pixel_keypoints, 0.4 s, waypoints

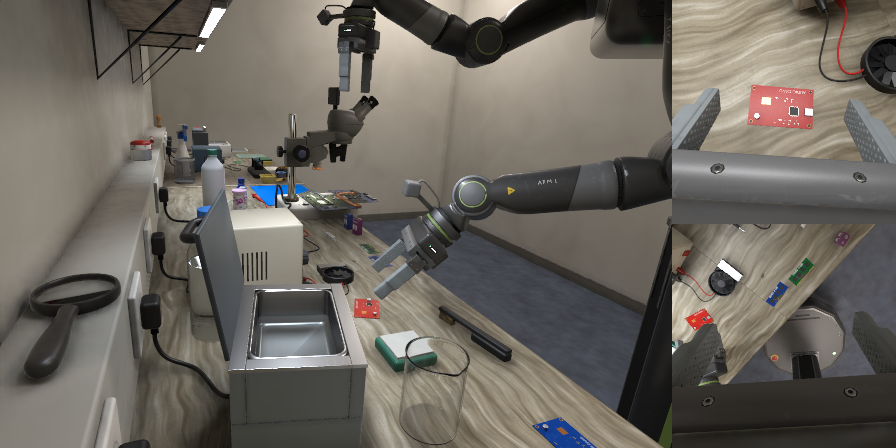R 44 -305 929, -4 96 29, 42 -25 87, 110. L 79 93 740, -72 65 23, 5 -28 96, 102. Camera 1124, 4 -96 -29

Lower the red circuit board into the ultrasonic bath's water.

R521206500507292500529296500 L582551520531595509531636531
